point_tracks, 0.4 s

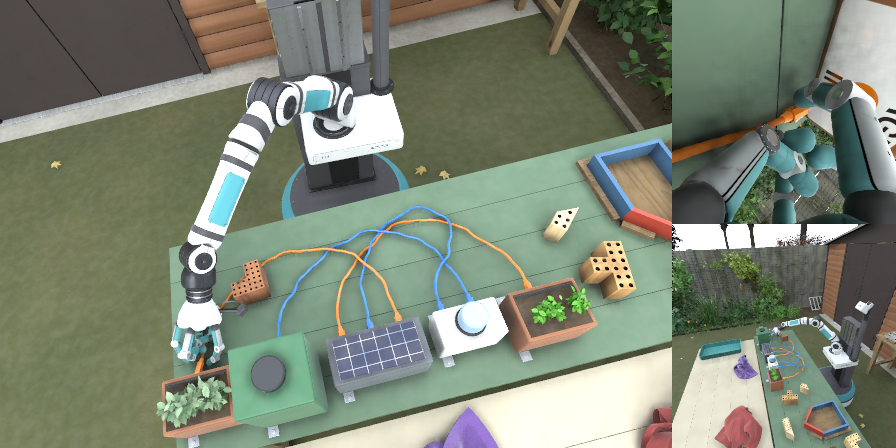R -325 320 1023, -4 97 22, -71 13 -69, 41, tips 0 30 96, 27 -9 147, 16 22 108, -16 23 146, 16 4 113. Base. Camera 1028, -10 -47 -88
0: (198.8, 309.4, 0.996)
1: (211.7, 351.4, 1.044)
2: (188.3, 360.1, 1.002)
3: (0.000, 0.030, 0.096)
4: (0.027, -0.009, 0.147)
5: (0.016, 0.022, 0.108)
6: (-0.016, 0.023, 0.146)
7: (0.016, 0.004, 0.113)
base: (0.000, 0.000, 0.000)

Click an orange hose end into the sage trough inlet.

0: (199.4, 309.9, 1.000)
1: (211.8, 351.9, 1.047)
2: (189.4, 360.2, 1.007)
3: (0.000, 0.028, 0.100)
4: (0.022, -0.007, 0.147)
5: (0.016, 0.022, 0.109)
6: (-0.014, 0.019, 0.147)
7: (0.019, 0.006, 0.107)
